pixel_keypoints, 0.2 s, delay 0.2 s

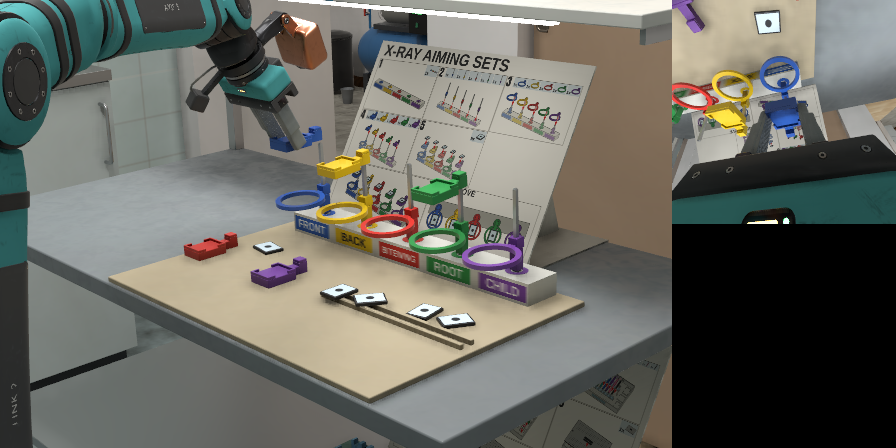R -72 -126 1627, 41 71 57, -66 -20 73, 38. Camera 545, -4 -95 -31

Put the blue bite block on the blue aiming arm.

R418278505465378506444370503
